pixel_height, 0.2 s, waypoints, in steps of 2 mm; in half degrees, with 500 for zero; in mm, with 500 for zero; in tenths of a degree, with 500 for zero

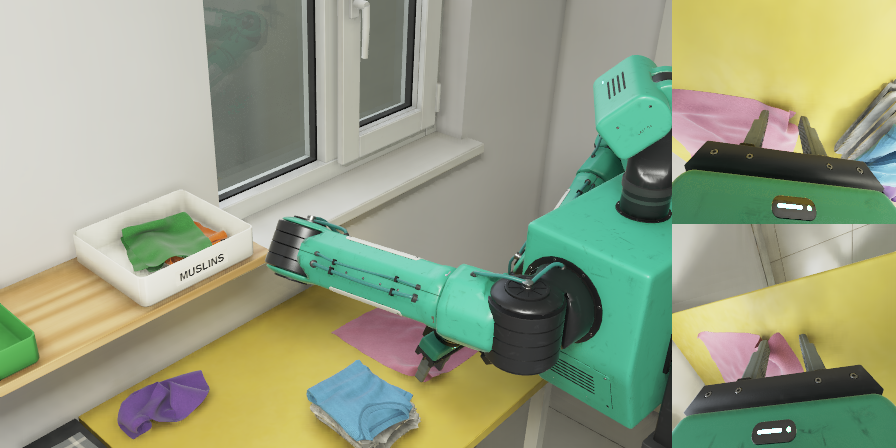R 349 1103 1496, -28 91 30, 61 41 -68, 44. L 192 1103 1346, -23 94 25, -75 0 -67, 44. Base. Camera 1907, 0 49 87, 100 0 0

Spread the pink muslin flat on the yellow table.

R497326403499500500501 L428366409499500500500 B500500500
